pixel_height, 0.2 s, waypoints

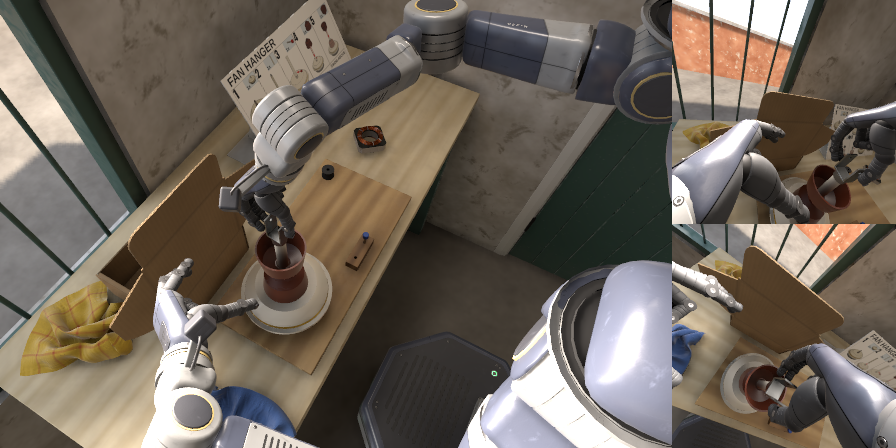R -80 606 381, 28 94 -19, -78 34 53, 41, tips 15 18 124, 25 74 125, 7 75 125, -10 43 57, -22 41 52. L -157 607 273, 39 57 72, 88 0 -48, 96, tips 15 12 123, 24 -105 124, 6 -106 126, -10 -40 66, -22 -39 60. Base. Camera 910, 3 84 54, 100 -3 0

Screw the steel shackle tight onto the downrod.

R274225304500469500509t500496500i499505500m500504500r500499505l501498506 L216286303t500499500i500500500m500500500r500500499l500500499 B500500500
